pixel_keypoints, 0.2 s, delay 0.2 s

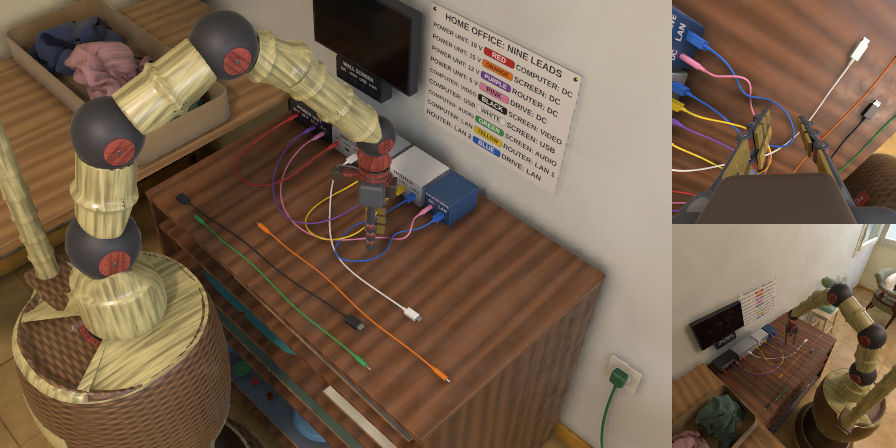R 82 21 1771, 2 70 71, -20 70 -68, 43. Base. Camera 2063, -2 -70 -71

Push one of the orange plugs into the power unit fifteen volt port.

R557503459560547460549577461 B500500500
